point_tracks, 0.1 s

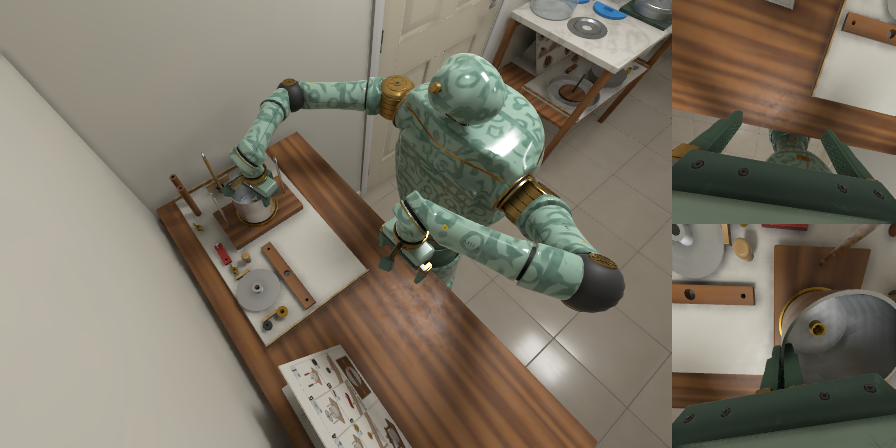R -216 -68 1038, 2 50 87, -79 -52 31, 4. L 155 86 817, 3 49 87, -61 -68 40, 110. Base. Camera 1004, -2 -49 -87
0: (255.1, 176.4, 0.934)
1: (266.7, 202.7, 1.034)
2: (261.0, 198.8, 1.042)
10: (407.7, 236.0, 0.713)
11: (381.7, 239.9, 0.843)
12: (419.2, 279.2, 0.791)
base: (0.000, 0.000, 0.000)

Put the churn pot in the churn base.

0: (256.2, 178.1, 0.941)
1: (266.8, 203.6, 1.042)
2: (262.1, 200.3, 1.048)
10: (407.7, 235.9, 0.713)
11: (381.7, 239.8, 0.843)
12: (419.3, 279.1, 0.791)
